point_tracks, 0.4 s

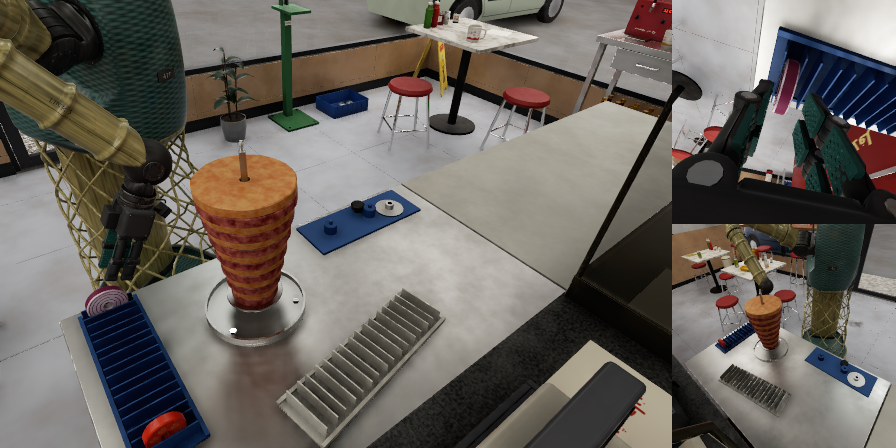R -440 84 873, -40 86 32, 60 51 -61, 32. Camera 744, 5 -79 -60
0: (131.3, 213.2, 0.835)
1: (112.4, 257.6, 0.889)
2: (120.1, 272.4, 0.857)

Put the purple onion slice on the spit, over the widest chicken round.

0: (126.9, 232.4, 0.849)
1: (108.8, 275.4, 0.902)
2: (115.8, 289.8, 0.872)
